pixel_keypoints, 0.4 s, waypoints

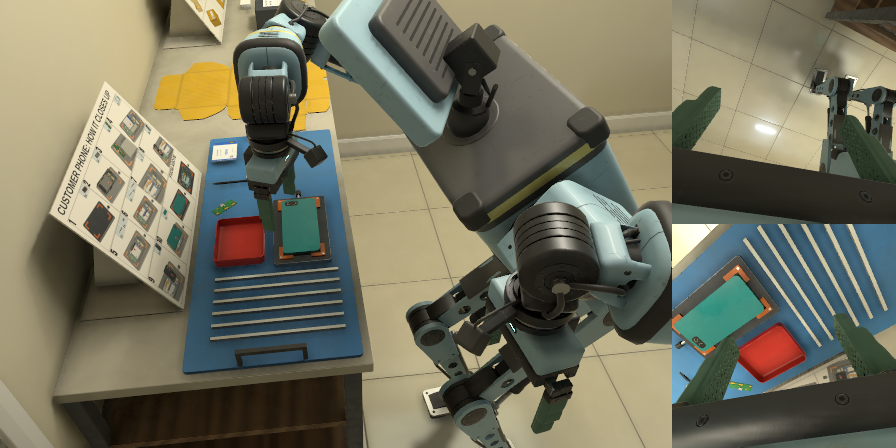R -98 -32 999, 3 73 68, -29 66 -70, 88. L 210 178 673, 4 73 68, -27 -65 72, 110. Base. Camera 1662, -4 -73 -68

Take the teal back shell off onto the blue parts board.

R445385582473444562429484589 L697629500652661500706800500 B500500500
